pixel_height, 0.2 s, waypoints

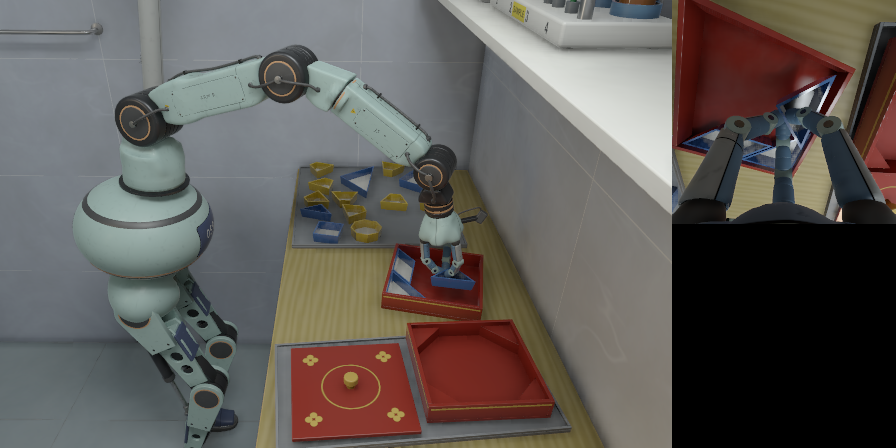R 247 693 1007, 18 98 0, -37 7 -93, 0, tips 0 -7 145, 8 5 146, -6 2 145. Base. Camera 773, 0 50 87, 100 -1 0

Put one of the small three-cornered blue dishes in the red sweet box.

R449276080499513499522t500519488i474484479m525487480 B500500500
